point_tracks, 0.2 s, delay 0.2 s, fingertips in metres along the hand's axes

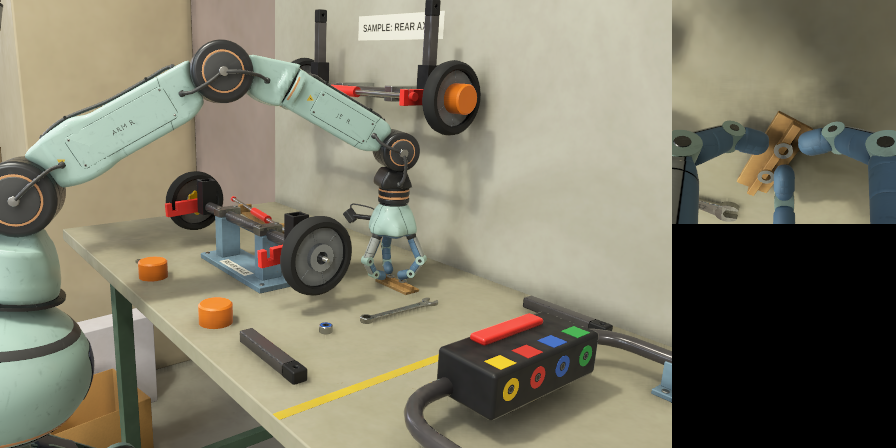R 108 104 1222, -2 97 25, 81 -14 57, 28, tips 0 -22 133, 19 11 133, -19 11 133. Base. Camera 422, 2 -97 -25
0: (391.9, 216.9, 1.192)
1: (380.2, 278.1, 1.208)
2: (398.7, 273.6, 1.236)
3 thumb: (0.000, -0.022, 0.133)
4 index: (0.019, 0.011, 0.133)
5 middle: (-0.019, 0.011, 0.133)
base: (0.000, 0.000, 0.000)

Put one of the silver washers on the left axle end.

0: (391.9, 216.8, 1.192)
1: (383.0, 277.3, 1.212)
2: (395.8, 274.2, 1.231)
3 thumb: (0.000, -0.014, 0.133)
4 index: (0.011, 0.006, 0.133)
5 middle: (-0.011, 0.007, 0.133)
